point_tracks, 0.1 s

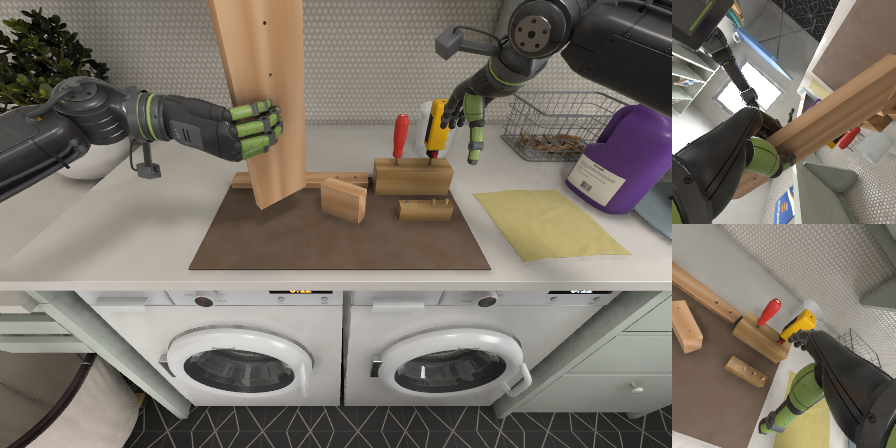R 223 -151 514, 2 75 67, -1 -67 75, 96, tips 15 -24 117, 21 117 118, 4 117 119, -13 118 115, -28 115 94. L -104 -157 440, 71 -47 52, -67 -66 34, 12, tips 16 -31 125, 22 -58 125, 4 -58 124, -13 -57 122, -27 -56 109. Base. Head 0 41. Camera 439, 0 -75 -66
0: (478.1, 67.3, 0.434)
1: (468.4, 156.0, 0.470)
2: (447.3, 127.4, 0.557)
3: (0.015, -0.024, 0.117)
4: (0.021, 0.117, 0.118)
5: (0.004, 0.117, 0.119)
6: (-0.013, 0.118, 0.115)
7: (-0.028, 0.115, 0.094)
10: (193.9, 147.5, 0.377)
11: (262.7, 117.1, 0.445)
12: (274.9, 128.1, 0.435)
13: (0.016, -0.031, 0.125)
14: (0.022, -0.058, 0.125)
15: (0.004, -0.058, 0.124)
16: (-0.013, -0.057, 0.122)
17: (-0.027, -0.056, 0.109)
base: (0.000, 0.000, 0.000)
head: (-0.001, 0.719)

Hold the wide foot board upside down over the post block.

0: (478.1, 67.2, 0.434)
1: (468.4, 155.9, 0.470)
2: (447.2, 127.4, 0.557)
5: (0.004, 0.117, 0.118)
10: (183.2, 149.9, 0.388)
11: (254.2, 120.9, 0.452)
12: (261.4, 129.2, 0.448)
13: (0.014, -0.059, 0.114)
14: (0.020, -0.044, 0.119)
15: (0.004, -0.053, 0.122)
16: (-0.012, -0.052, 0.120)
17: (-0.026, -0.055, 0.109)
head: (-0.004, 0.719)
